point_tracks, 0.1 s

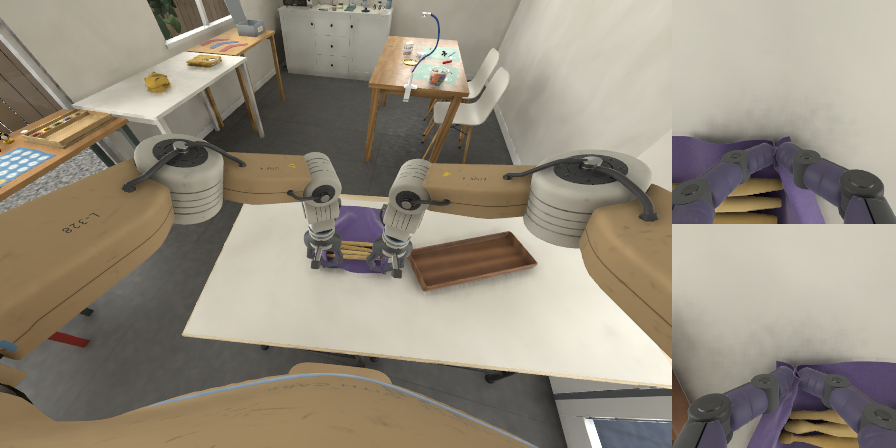R 135 125 640, 0 62 78, -100 -7 6, 0, tips 0 0 144, 0 16 145. L -32 109 653, 0 62 78, -99 -9 8, 0, tips 0 2 145, 0 -14 145. Base. Camera 598, 0 -62 -78
0: (391.9, 244.3, 0.546)
1: (387.1, 268.3, 0.639)
2: (379.8, 267.7, 0.640)
3: (0.000, 0.000, 0.144)
4: (0.000, 0.016, 0.145)
10: (321.5, 237.2, 0.559)
11: (320.1, 261.1, 0.654)
12: (327.0, 261.9, 0.652)
13: (0.000, 0.002, 0.145)
14: (0.000, -0.014, 0.145)
base: (0.000, 0.000, 0.000)

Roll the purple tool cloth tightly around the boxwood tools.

0: (392.2, 253.6, 0.526)
1: (387.3, 277.0, 0.619)
2: (379.8, 276.3, 0.620)
3: (0.000, 0.013, 0.137)
4: (0.000, -0.005, 0.136)
10: (318.8, 245.9, 0.539)
11: (317.6, 269.4, 0.634)
12: (324.8, 270.2, 0.632)
13: (0.000, -0.012, 0.137)
14: (0.000, 0.008, 0.136)
